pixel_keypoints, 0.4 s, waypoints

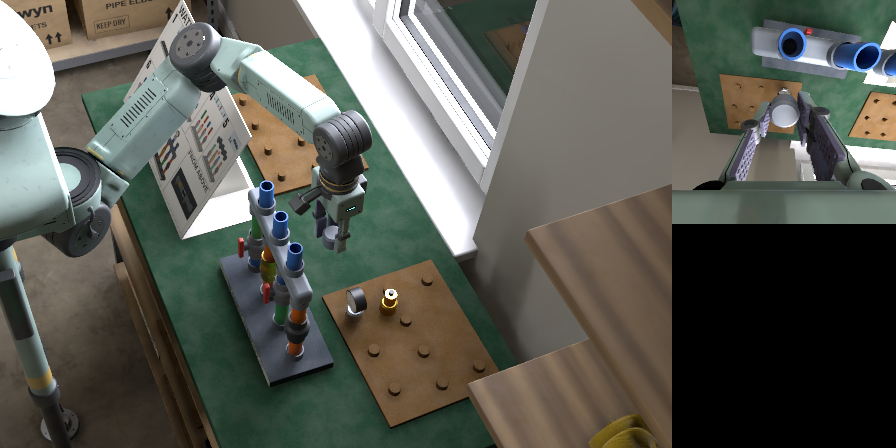R -4 18 1713, -6 60 80, -50 -71 50, 33. Base. Camera 2431, 8 -61 -79

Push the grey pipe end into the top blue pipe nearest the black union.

R468439466466514472462500464 B500500500
